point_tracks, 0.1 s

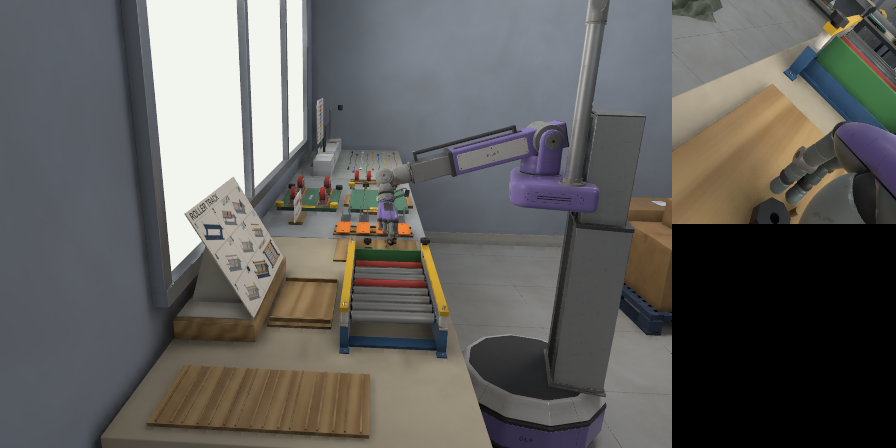R 207 52 1878, -1 96 29, 6 29 -96, 37, tips 15 21 122, 24 73 123, 7 74 123, -9 31 78, -18 32 70. Base. Camera 633, 1 -96 -29
0: (391.8, 206.0, 1.843)
1: (389.2, 234.7, 1.905)
2: (391.7, 239.5, 1.851)
3: (0.015, 0.021, 0.122)
4: (0.024, 0.073, 0.123)
5: (0.007, 0.074, 0.123)
6: (-0.009, 0.031, 0.078)
7: (-0.018, 0.032, 0.070)
base: (0.000, 0.000, 0.000)

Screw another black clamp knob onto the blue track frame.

0: (391.6, 208.1, 1.845)
1: (389.3, 237.2, 1.900)
2: (391.2, 240.9, 1.860)
3: (0.015, 0.028, 0.122)
4: (0.024, 0.066, 0.123)
5: (0.007, 0.067, 0.123)
